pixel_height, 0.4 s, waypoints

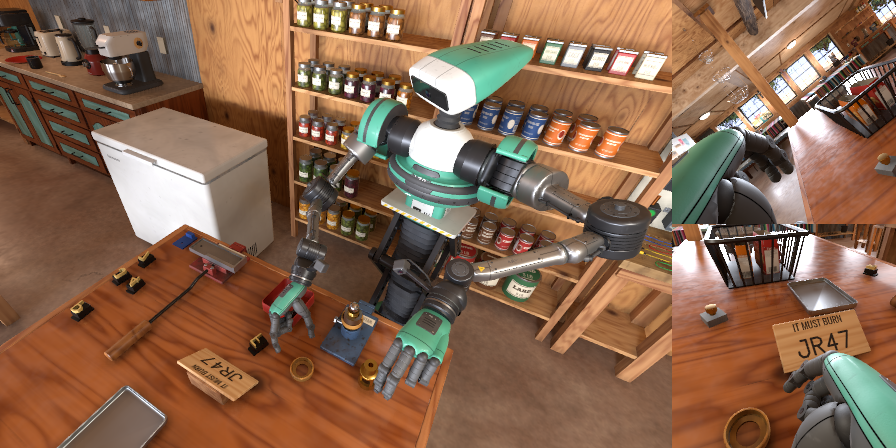R -61 729 454, 29 79 -55, -89 0 -47, 49, tips 15 3 124, 15 90 126, 7 44 74, -10 40 66, -21 39 60. L 123 552 272, -34 81 -47, 49 58 65, 46, tips 15 -16 124, 24 -77 125, 6 -77 125, -10 -40 66, -22 -39 59. Base. Camera 794, 4 62 78, 100 -6 0

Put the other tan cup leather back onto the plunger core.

R300365013500500500499t500500500i500500500m500500500r500500500l500500500 L389381242500500500499t500500500i500500500r500500500 B500500500
